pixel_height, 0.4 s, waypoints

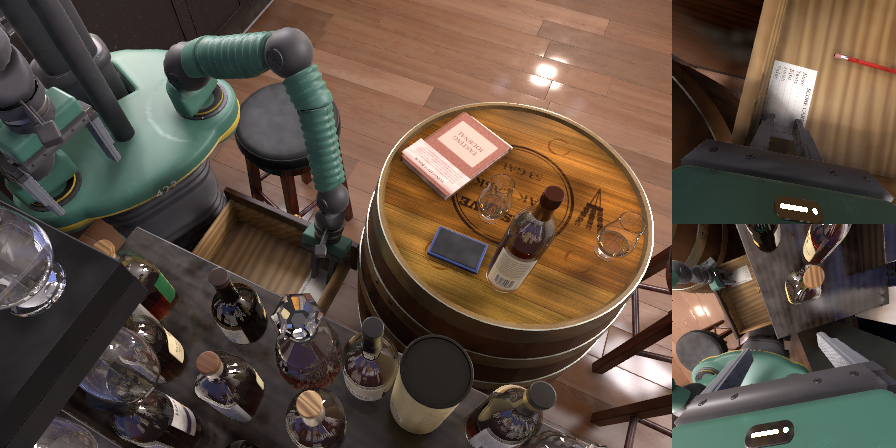R -422 626 456, 0 100 0, -53 0 -84, 110. L -78 1155 523, -14 95 -28, -89 0 45, 32. Base. Camera 1172, -3 86 50, 100 4 0

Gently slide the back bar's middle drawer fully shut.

R082178547499500501500 L318266064499501500500 B500501500
